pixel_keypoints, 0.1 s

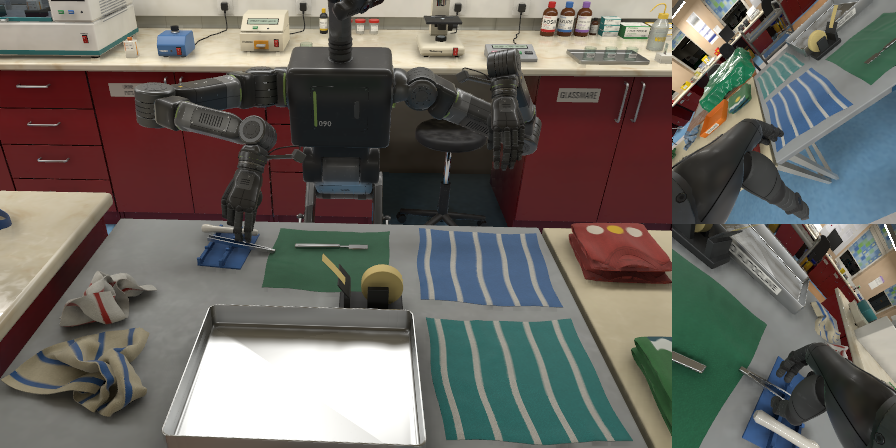R -201 18 1294, -12 85 52, -17 50 -85, 28, tips 15 26 124, 24 68 125, 6 68 125, -10 40 66, -22 39 60. L 393 -172 1409, 0 86 51, 5 -51 86, 96, tips 15 12 123, 21 -106 124, 4 -106 125, -13 -107 122, -28 -104 102. Base. Camera 1520, 0 -86 -51

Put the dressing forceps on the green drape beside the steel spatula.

R410452506411510508404529504t500500500i500500500m500500500r500500500l500500500 L664325500652382500661410500 B500500500
